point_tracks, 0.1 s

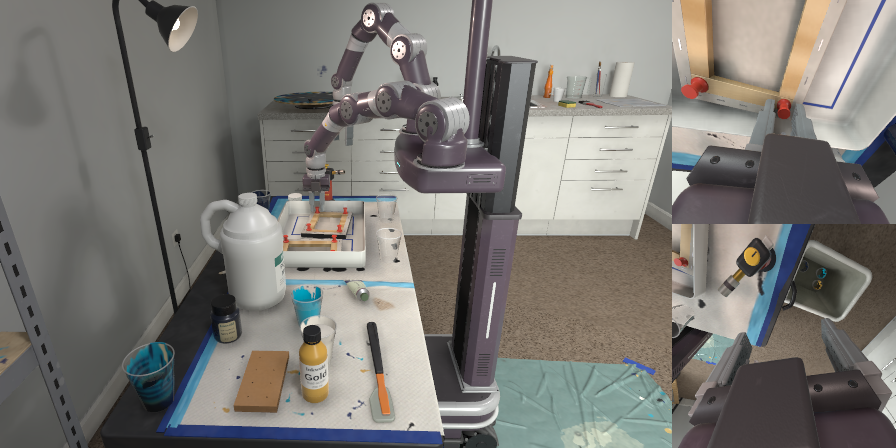R 25 -335 1765, 1 91 41, -49 -35 80, 94. L -69 -61 1642, 1 91 41, -100 -1 5, 25. Base. Camera 648, -2 -91 -41
0: (341.0, 107.9, 1.716)
1: (348.7, 141.6, 1.720)
2: (334.2, 135.9, 1.811)
10: (315.3, 175.4, 1.593)
11: (310.2, 206.4, 1.643)
12: (322.4, 206.5, 1.641)
base: (0.000, 0.000, 0.000)

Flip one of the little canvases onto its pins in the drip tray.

0: (341.1, 107.9, 1.716)
1: (348.7, 141.7, 1.720)
2: (334.3, 135.9, 1.811)
10: (315.3, 174.2, 1.590)
11: (310.2, 205.3, 1.641)
12: (322.4, 205.4, 1.638)
